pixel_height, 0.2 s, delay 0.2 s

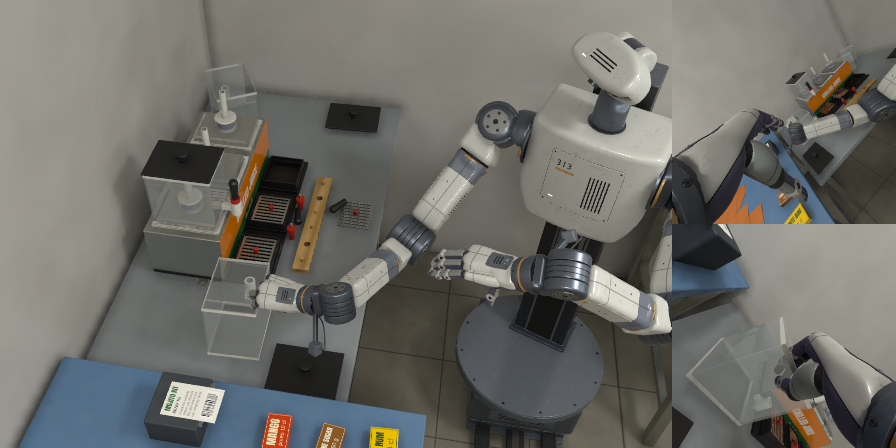R -163 1355 1023, -40 77 50, -90 -44 -3, 0, tips 14 39 124, 23 53 124, 4 53 125, -11 43 56, -22 42 51. L 244 1069 859, -31 93 19, 80 36 -48, 96, tips 15 12 123, 21 -106 124, 4 -106 125, -13 -107 122, -28 -104 102. Base. Camera 1527, 0 73 68, 100 -1 0

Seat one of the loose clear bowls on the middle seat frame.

R260308159500506501500t504518493i499496499m501485491r500500500l500500500 L464281458 B500500500
